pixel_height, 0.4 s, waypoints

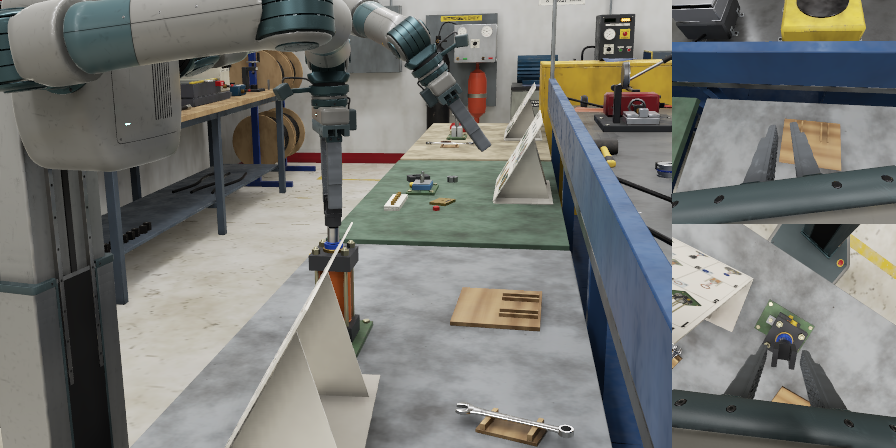R -14 290 1419, 0 100 -1, -16 1 99, 52. L 293 228 1644, 58 82 -1, -1 0 -100, 20. Base. Camera 561, -1 23 97, 100 3 0

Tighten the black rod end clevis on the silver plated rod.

R331198271500500500466 L481142333 B500500500
